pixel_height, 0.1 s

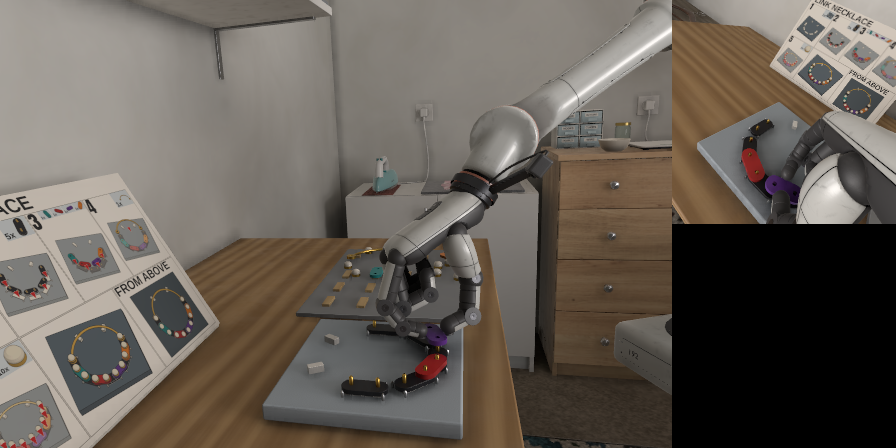R 108 290 592, 3 97 -23, -99 0 -11, 7, tips 24 46 155, 25 85 157, 9 64 89, -14 61 80, -31 60 72. Base. Camera 334, -1 22 98, 100 6 0

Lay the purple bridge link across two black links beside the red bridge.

R432338041500501500493t501507497i501493497m500500500r500500500l501500501 B500500500
